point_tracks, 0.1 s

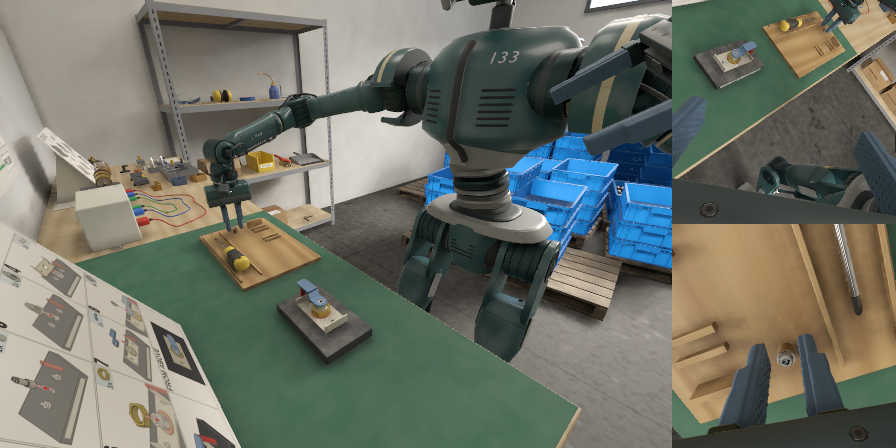R -287 3 856, 4 90 44, -87 24 -42, 22. L 270 -122 335, -73 36 59, 21 -70 69, 110. Base. Camera 388, -3 -91 -42
0: (225.2, 183.8, 0.803)
1: (241.1, 222.4, 0.865)
2: (225.9, 226.1, 0.847)
10: (743.7, 33.5, 0.264)
11: (561.1, 89.4, 0.379)
12: (602.4, 142.7, 0.290)
base: (0.000, 0.000, 0.000)

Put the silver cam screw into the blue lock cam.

0: (225.4, 184.4, 0.804)
1: (241.2, 222.9, 0.866)
2: (226.0, 226.6, 0.848)
10: (743.7, 33.5, 0.264)
11: (561.1, 89.5, 0.379)
12: (602.5, 142.8, 0.290)
